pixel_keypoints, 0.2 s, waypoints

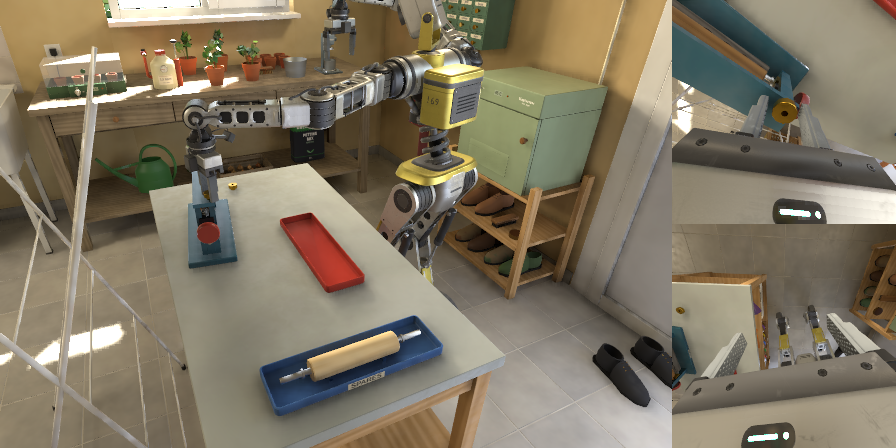R 14 -641 1682, 0 86 51, 77 -33 55, 110. L -328 -79 1161, 0 86 51, 62 40 -68, 42. Base. Camera 720, 0 -86 -51

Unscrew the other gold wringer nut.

R503193500 L367389500376456513372452488 B500500500
